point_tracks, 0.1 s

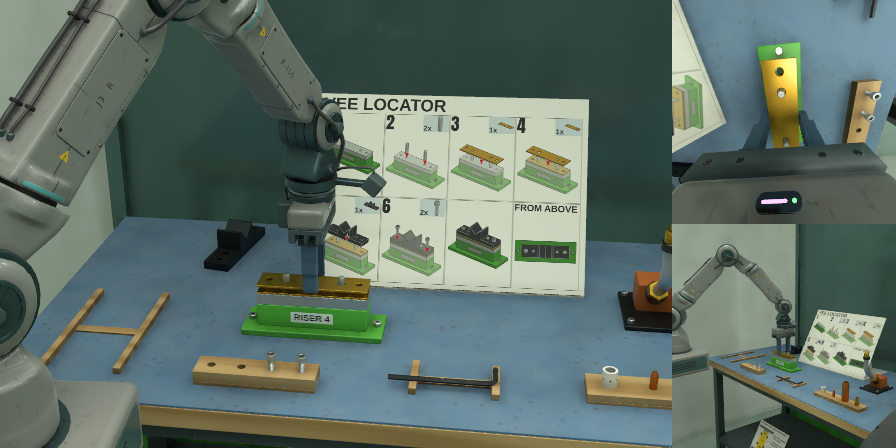R -31 73 1431, 1 92 40, -16 39 -91, 41. Base. Camera 716, -1 -92 -40
0: (311.0, 195.2, 1.384)
1: (316.8, 265.5, 1.459)
2: (309.0, 284.8, 1.403)
base: (0.000, 0.000, 0.000)

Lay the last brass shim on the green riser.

0: (310.8, 198.0, 1.385)
1: (316.0, 269.6, 1.456)
2: (309.5, 285.8, 1.409)
